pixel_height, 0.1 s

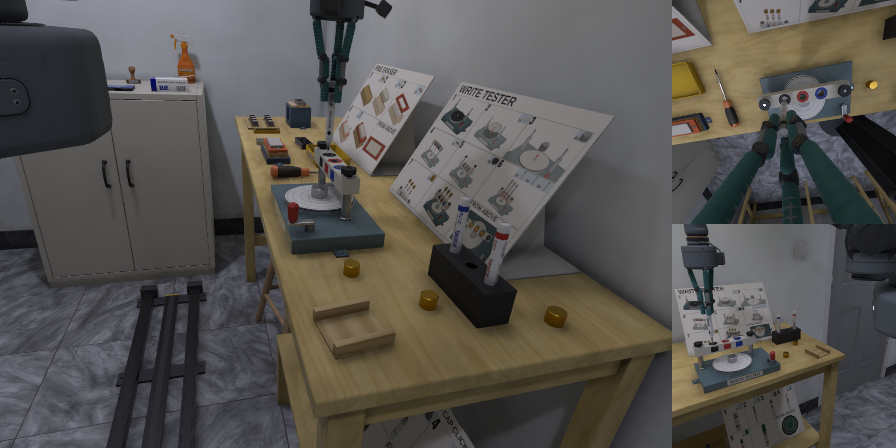R -1 110 850, -1 100 0, 74 1 -67, 15. Base. Camera 348, 2 42 91, 100 -6 0

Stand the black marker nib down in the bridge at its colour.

R330099229504500497495 B500500500
